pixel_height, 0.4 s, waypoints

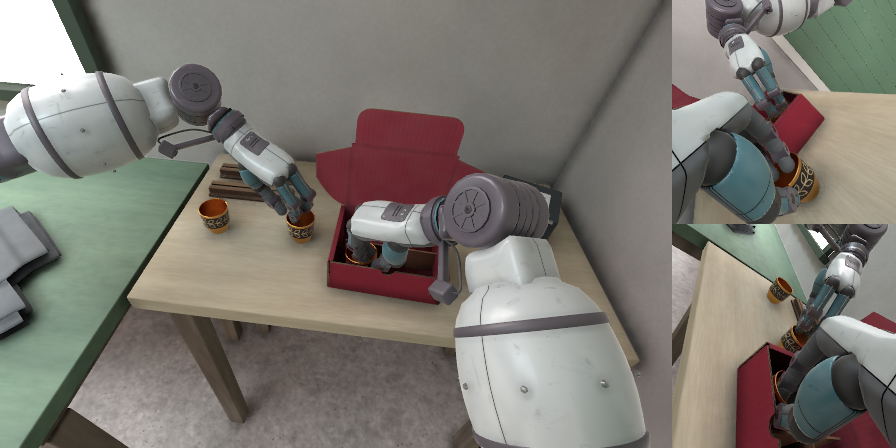R 77 459 382, -1 97 23, -81 -14 57, 3, tips 21 46 153, 28 68 154, 7 70 155. L -77 454 497, 30 95 2, -81 25 52, 18, tips 21 -39 153, 30 -77 154, 6 -76 154. Base. Camera 522, 2 70 71, 100 -3 0

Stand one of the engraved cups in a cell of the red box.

R369258063500500500506t500496500i500503500m500504500 L288213057500500500488t500494500i499508500m500507500 B500500500
